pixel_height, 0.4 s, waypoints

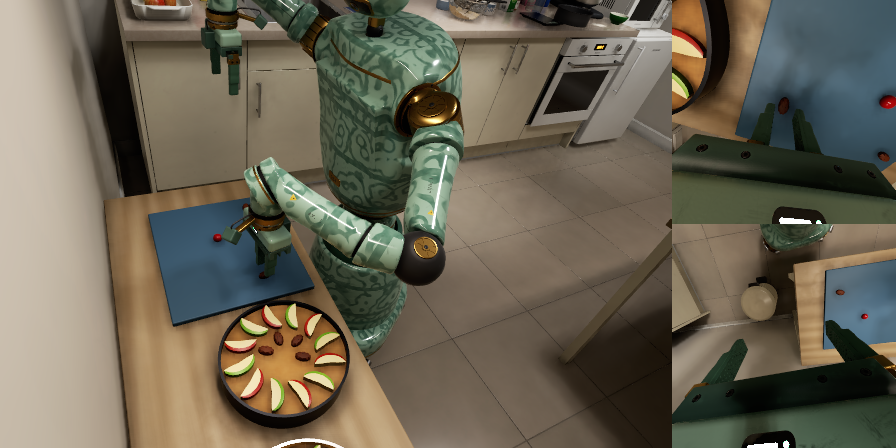R -207 433 987, 0 100 0, 51 0 -86, 110. L -56 656 611, 0 100 0, -58 0 82, 27. Base. Camera 704, 9 65 76, 99 -14 0

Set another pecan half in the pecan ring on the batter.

R223078271 L264270027499498500494 B500500500
